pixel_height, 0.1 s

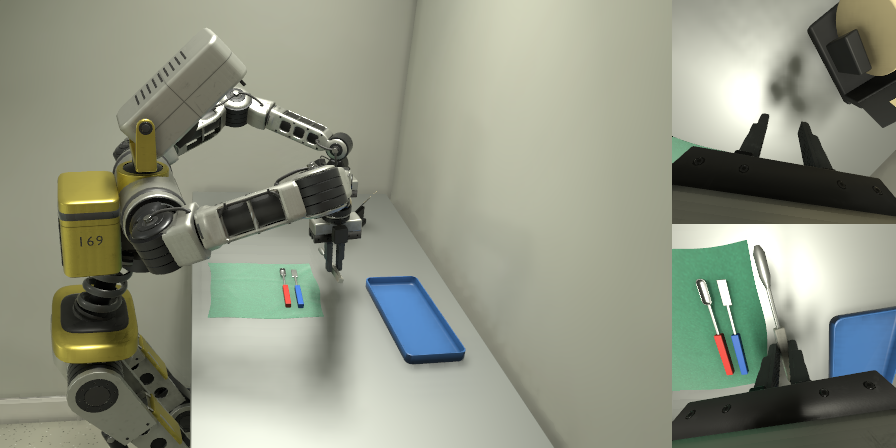R 62 725 1386, 6 100 1, 95 -6 31, 13. L 56 733 1660, 0 100 0, 95 0 33, 42. Base. Camera 795, 4 41 91, 100 -9 0

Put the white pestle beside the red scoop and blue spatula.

R316256069499499505496 L331219062 B500500500
